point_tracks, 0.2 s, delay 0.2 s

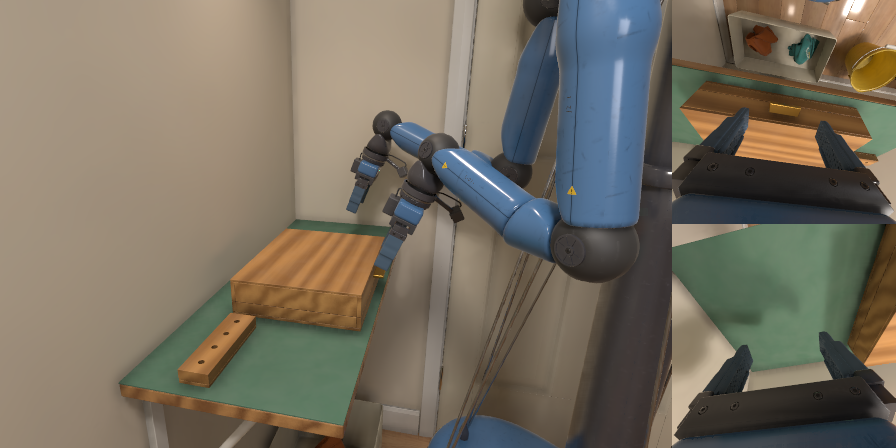R 56 -59 1192, -34 86 37, -24 30 -92, 94. L 103 58 882, -39 84 38, -24 30 -92, 94. Base. Camera 430, 1 -95 -31
0: (371.4, 161.4, 1.147)
1: (359.3, 196.3, 1.244)
2: (351.1, 207.0, 1.139)
10: (412.4, 200.9, 0.836)
11: (381.8, 262.5, 0.829)
12: (389.1, 242.0, 0.934)
base: (0.000, 0.000, 0.000)

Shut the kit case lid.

0: (371.4, 161.3, 1.146)
1: (359.3, 196.3, 1.244)
2: (351.2, 206.9, 1.139)
10: (418.8, 173.4, 0.817)
11: (387.7, 236.3, 0.810)
12: (394.4, 218.5, 0.915)
